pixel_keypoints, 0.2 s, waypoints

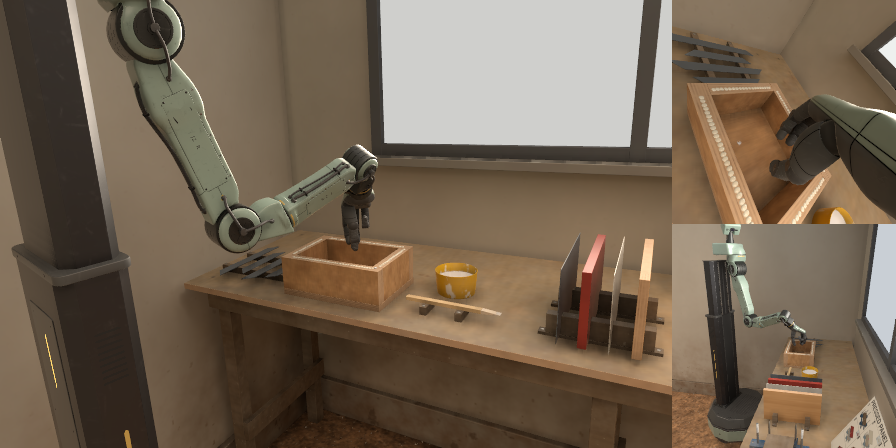R 48 46 1438, 8 96 26, -5 -26 97, 37, tips 20 28 149, 31 84 150, 8 84 149, -14 48 79. Base. Camera 580, -6 -96 -27

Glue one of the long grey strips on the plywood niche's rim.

R498457522503524520500515524t500500500i500500500m500500500r500500500
